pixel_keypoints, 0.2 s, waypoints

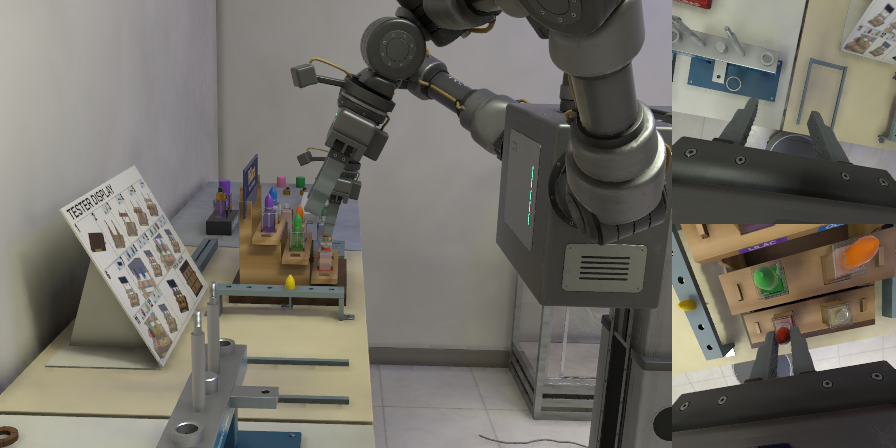R -16 11 1592, -23 94 24, 1 -24 97, 16. L -25 -33 959, -45 87 22, 2 -24 97, 62. Base. Camera 529, 2 -97 -24

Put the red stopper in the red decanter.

R504443504491525509492521499 L522334501481451501479471501 B499500500
